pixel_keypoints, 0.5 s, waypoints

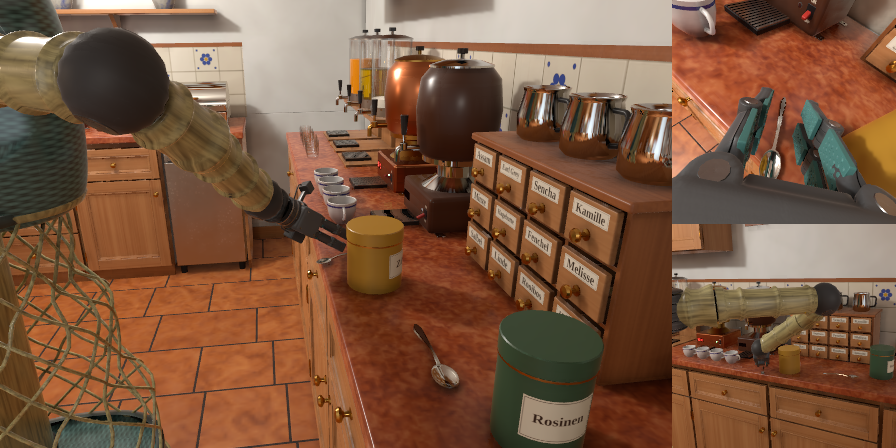R -2 29 1185, 64 35 68, 62 27 -73, 35. Camera 495, -1 -94 -35

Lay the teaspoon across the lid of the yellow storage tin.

R466508511495529508508538513
